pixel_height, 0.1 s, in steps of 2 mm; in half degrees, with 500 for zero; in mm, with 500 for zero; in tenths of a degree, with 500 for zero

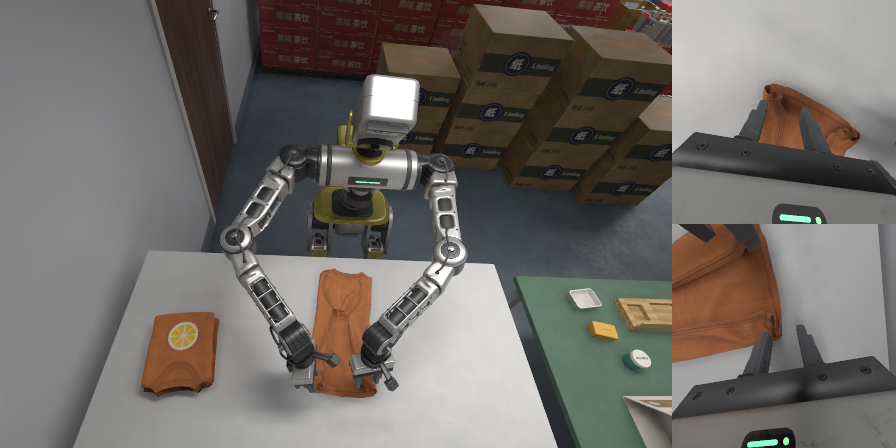R 36 1004 245, 26 94 -21, -6 -21 -98, 35. L 189 1028 254, 3 97 -23, -97 -3 -22, 45. Base. Camera 1892, 8 78 62, 100 -10 0

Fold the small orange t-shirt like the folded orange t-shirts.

R312380444 L365380429502485502500 B500500500
